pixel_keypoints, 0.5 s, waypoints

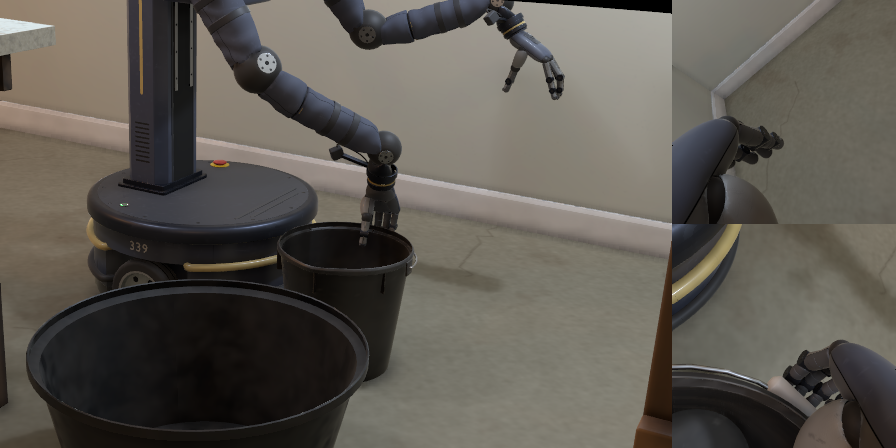R 64 38 2253, -21 98 -1, 19 5 98, 52, tips 14 14 124, 21 80 125, 4 80 126, -12 81 122, -28 83 109. L 455 -310 2439, -5 94 33, -89 -19 41, 96, tips 15 12 123, 21 -106 124, 4 -106 125, -13 -107 122, -28 -104 102. Camera 1007, 5 -94 -33

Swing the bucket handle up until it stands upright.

R540431496527511499531512493t500507500i500491500m500492499r500491500l500491500
